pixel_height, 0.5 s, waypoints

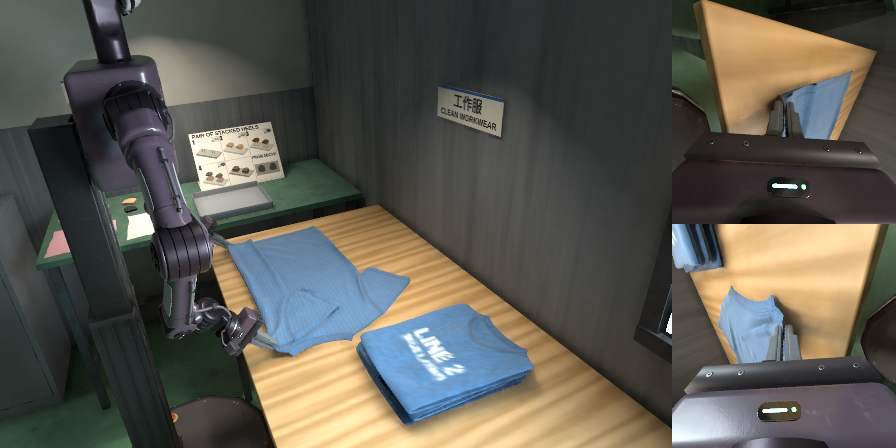R -222 811 967, 65 70 29, -65 71 -28, 3. L -467 810 1541, 65 70 28, 65 -71 28, 4. Base. Camera 842, -3 44 90, 100 6 0

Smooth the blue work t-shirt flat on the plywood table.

R270344030500500500498 L224244030500500500496 B500500500
